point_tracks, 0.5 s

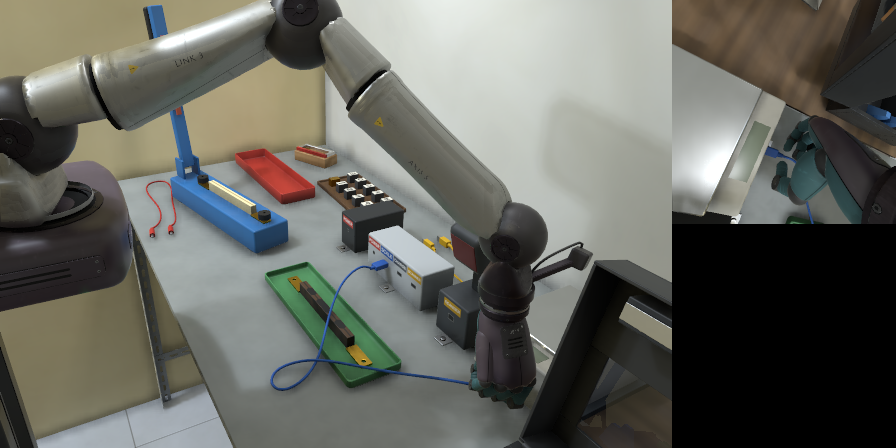R 214 209 775, -15 48 86, 24 86 -44, 7, tips 18 31 106, 18 63 108, 7 43 74, -10 40 66, -21 40 59. Base. Camera 583, 0 -89 -46
0: (527.6, 348.5, 0.672)
1: (485.5, 363.9, 0.782)
2: (492.6, 383.4, 0.769)
3: (0.018, 0.031, 0.106)
4: (0.018, 0.063, 0.108)
5: (0.007, 0.043, 0.074)
6: (-0.010, 0.040, 0.066)
7: (-0.021, 0.040, 0.059)
base: (0.000, 0.000, 0.000)

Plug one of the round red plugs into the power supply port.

0: (494.6, 296.7, 0.639)
1: (455.6, 326.1, 0.745)
2: (467.0, 344.1, 0.733)
3: (0.018, 0.030, 0.106)
5: (0.007, 0.044, 0.074)
6: (-0.010, 0.041, 0.066)
